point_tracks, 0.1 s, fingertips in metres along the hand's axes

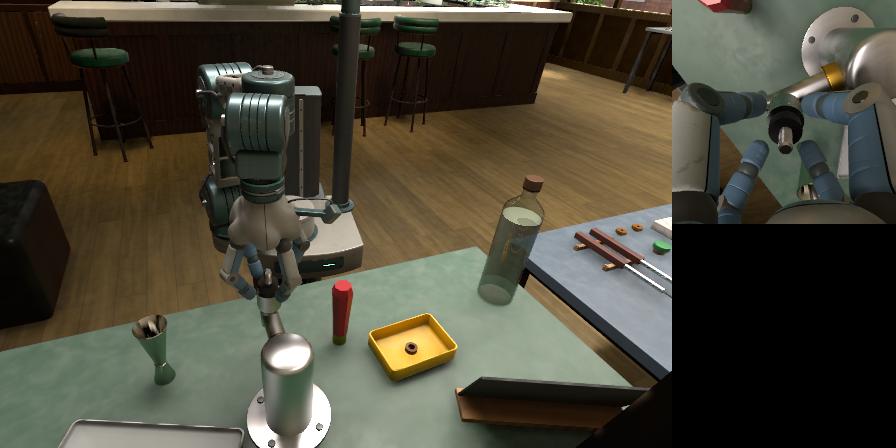R -108 91 646, -4 84 55, -76 33 -57, 50, tips 0 -35 157, 35 0 157, 0 35 157, -35 0 158. Base. Camera 1556, 4 -84 -55
0: (263.8, 216.3, 0.580)
1: (285.7, 270.6, 0.666)
2: (248.5, 288.5, 0.626)
3 thumb: (0.000, -0.035, 0.157)
4 index: (0.035, 0.000, 0.157)
5 middle: (0.000, 0.035, 0.157)
6 ring: (-0.035, 0.000, 0.158)
base: (0.000, 0.000, 0.000)

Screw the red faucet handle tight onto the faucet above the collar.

0: (263.7, 214.6, 0.579)
1: (278.1, 265.6, 0.672)
2: (256.7, 292.2, 0.616)
